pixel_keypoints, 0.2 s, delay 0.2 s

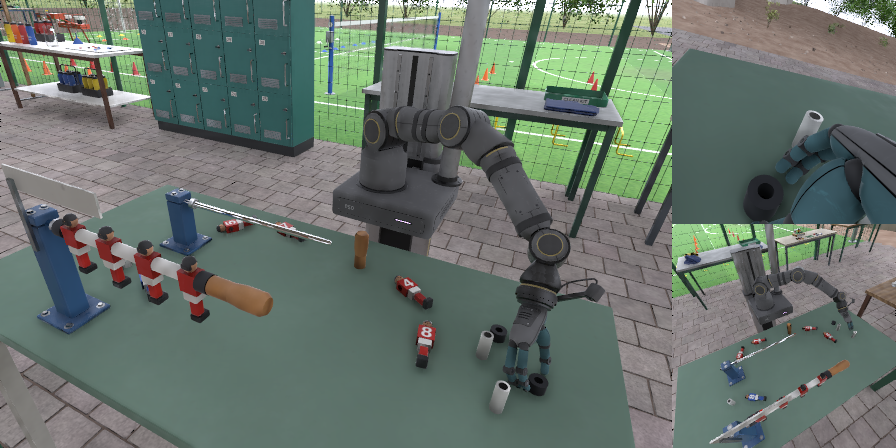R 331 253 674, 21 97 12, -84 24 -48, 46, tips 12 10 104, 18 69 105, 3 69 105. Base. Camera 560, 3 -87 -48

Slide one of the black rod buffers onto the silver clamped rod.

R688629496711718498685745494t500500500i500500500m500500500 B500500500
